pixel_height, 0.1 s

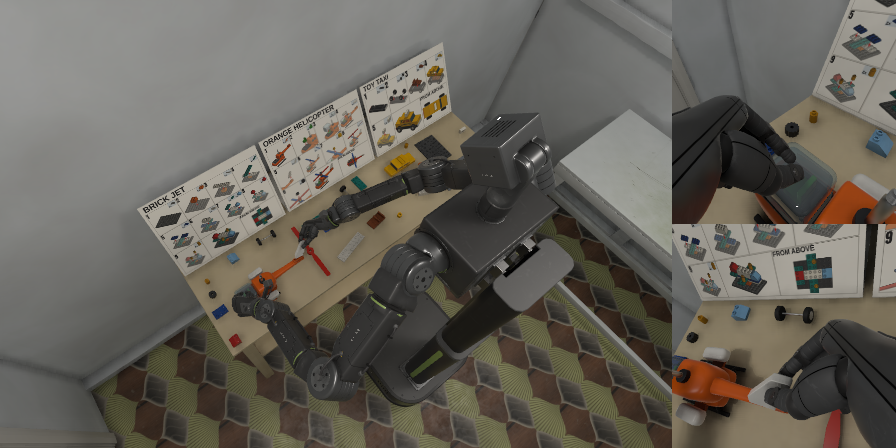R -79 1279 588, -43 50 -75, -61 45 65, 0, tips 14 32 104, 13 48 105, 5 38 53, -9 36 47, -19 35 42. L -261 1307 425, -12 79 61, 98 0 19, 0, tips 14 -32 104, 14 -48 105, 6 -36 62, -8 -34 56, -18 -32 50. Base. Camera 1404, 2 89 46, 100 -2 0

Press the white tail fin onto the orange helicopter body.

R301244122500502501501t501514495i502485494m500500500r500500500l500500500 L243293095500500500500t499500500i500500499r500500500l500500499 B500500500
